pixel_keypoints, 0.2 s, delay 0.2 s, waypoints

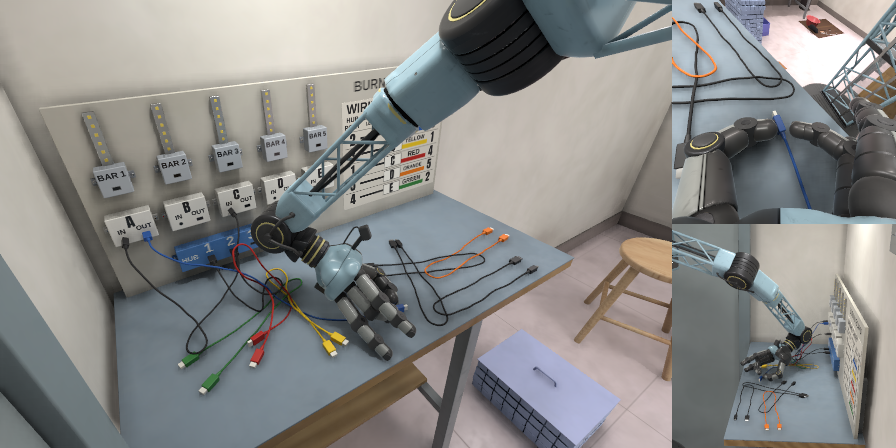R 116 163 668, 82 57 6, -17 34 -92, 14, tips 0 -20 157, 30 95 177, 0 17 159, -30 100 174. Camera 505, -3 -86 -51

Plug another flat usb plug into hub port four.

R509566486560605502560623495t500497500i500523486m500504500r500524484
